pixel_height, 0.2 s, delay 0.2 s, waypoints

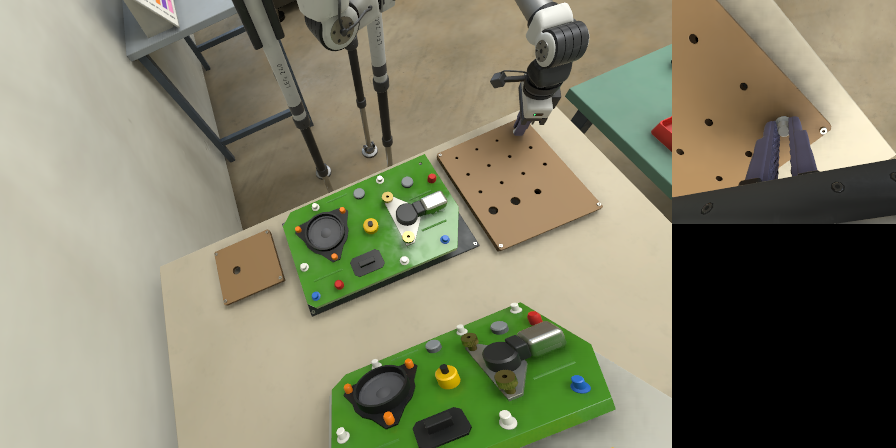R 326 689 527, -1 100 -1, 17 1 99, 12. Base. Camera 705, -18 90 40, 98 20 0

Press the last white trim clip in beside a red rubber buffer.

R517121047500500500488 B500500500
